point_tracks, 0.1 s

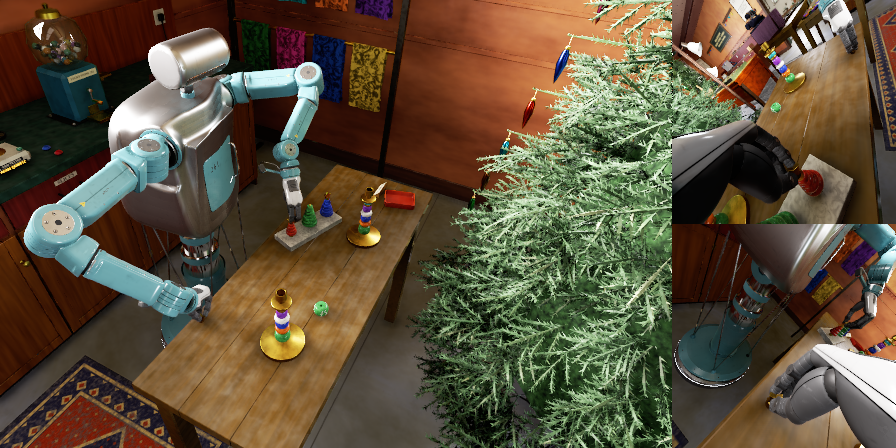R -384 258 1191, -6 77 64, 29 -60 75, 2, tips 15 37 124, 24 52 126, 6 55 125. L -148 -23 1425, -5 76 65, -39 -62 68, 1, tips 16 -38 123, 23 -56 124, 6 -53 121. Base. Camera 1010, 6 -76 -64
0: (193.1, 285.4, 1.114)
1: (197.7, 316.7, 1.183)
2: (201.7, 310.9, 1.199)
3: (0.015, 0.037, 0.124)
4: (0.024, 0.052, 0.126)
5: (0.006, 0.055, 0.125)
10: (290.8, 187.6, 1.346)
11: (290.4, 214.3, 1.432)
12: (292.3, 218.1, 1.417)
13: (0.016, -0.038, 0.123)
14: (0.023, -0.056, 0.124)
15: (0.006, -0.053, 0.121)
base: (0.000, 0.000, 0.000)

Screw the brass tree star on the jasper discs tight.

0: (193.1, 285.8, 1.114)
1: (197.9, 316.8, 1.183)
2: (201.6, 311.4, 1.198)
3: (0.017, 0.048, 0.121)
4: (0.022, 0.046, 0.124)
5: (0.006, 0.051, 0.123)
10: (291.2, 188.2, 1.344)
11: (291.8, 215.2, 1.429)
12: (291.4, 219.0, 1.414)
13: (0.018, -0.060, 0.113)
14: (0.021, -0.046, 0.120)
15: (0.006, -0.049, 0.120)
